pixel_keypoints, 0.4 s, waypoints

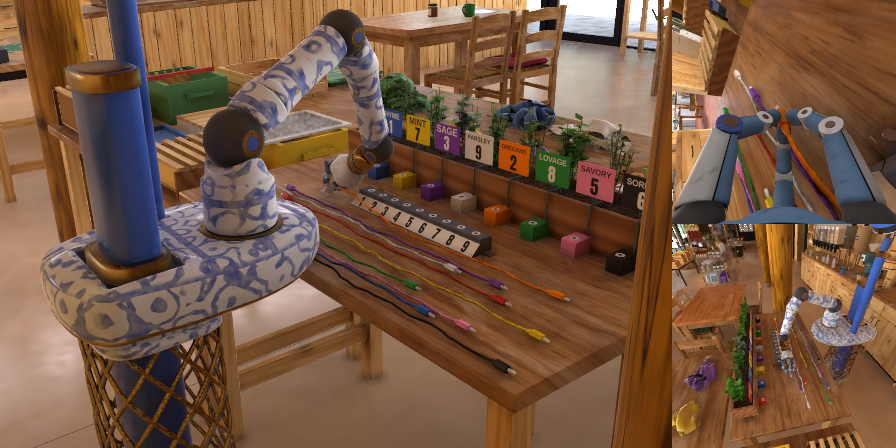R -19 -101 1965, -47 31 83, 37 92 -13, 6, tips 0 -12 144, 8 5 145, -10 5 145. Base. Camera 1505, -4 -92 -38

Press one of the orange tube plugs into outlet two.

R508374495486404495496430487t500529479i463479462m538479462 B500500500
